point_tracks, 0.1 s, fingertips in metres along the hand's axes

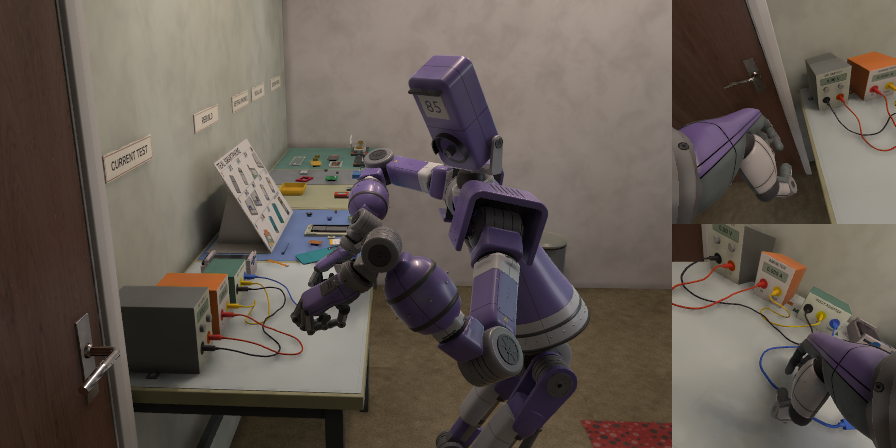R -19 198 1786, 2 99 12, -100 2 1, 13, tips 17 27 106, 17 67 107, 6 43 74, -10 40 66. L -30 206 1256, -3 83 55, 98 -7 16, 12, tips 17 -28 107, 17 -66 107, 6 -44 74, -10 -40 66. Base. Camera 1667, -2 -96 -29
0: (327.3, 251.9, 1.772)
1: (334.2, 294.9, 1.786)
2: (322.3, 295.1, 1.787)
3 thumb: (0.017, 0.027, 0.106)
4 index: (0.017, 0.067, 0.107)
5 middle: (0.006, 0.043, 0.074)
6 ring: (-0.010, 0.040, 0.066)
10: (320.7, 280.8, 1.190)
11: (327.5, 328.6, 1.259)
12: (311.2, 330.1, 1.254)
13 thumb: (0.017, -0.028, 0.107)
14 index: (0.017, -0.066, 0.107)
15 middle: (0.006, -0.044, 0.074)
16 ring: (-0.010, -0.040, 0.066)
base: (0.000, 0.000, 0.000)

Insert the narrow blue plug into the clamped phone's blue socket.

0: (327.1, 245.2, 1.766)
1: (334.1, 288.3, 1.780)
2: (322.2, 288.6, 1.781)
4 index: (0.017, 0.068, 0.107)
10: (320.7, 280.8, 1.190)
11: (327.4, 328.7, 1.259)
12: (311.1, 330.2, 1.254)
13 thumb: (0.018, -0.027, 0.107)
14 index: (0.018, -0.067, 0.108)
